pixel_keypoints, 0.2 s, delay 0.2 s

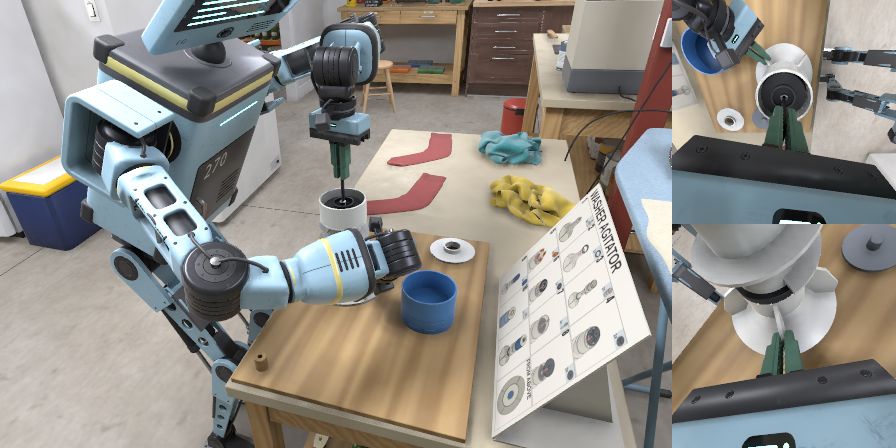R 55 124 1002, -25 34 91, 90 -26 35, 5. L 11 -106 949, 5 86 51, -84 -24 48, 5. Camera 1443, -5 -86 -51

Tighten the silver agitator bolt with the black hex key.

R543563500521586501528583499 L502338500503420502506427498
